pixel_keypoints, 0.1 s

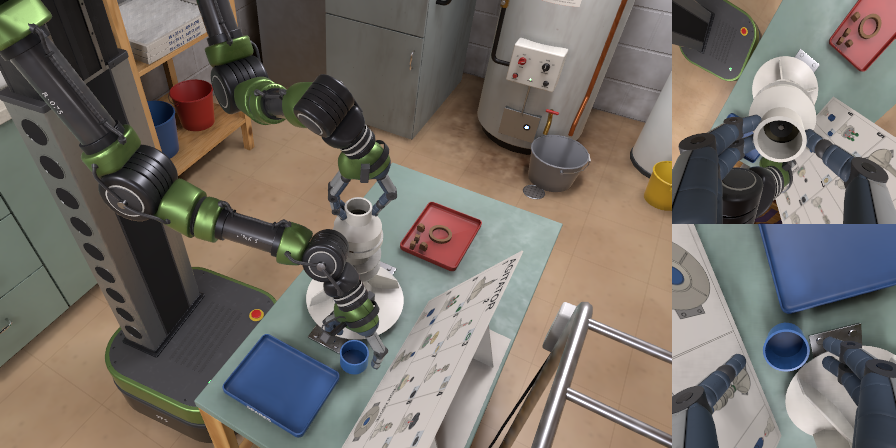R 38 243 1039, 0 70 71, -76 -46 46, 84, tips 0 -51 146, 12 50 147, -12 50 147. L 46 -28 992, -2 70 71, 100 2 1, 41, tips 0 27 143, 12 -32 146, -12 -31 146. Base. Camera 1722, 0 -70 -71

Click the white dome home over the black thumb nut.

R519628500540706499497658501t500500500i500501500m500500500 L527398495535473495511472496t500460479i500536487m500537487 B500500500
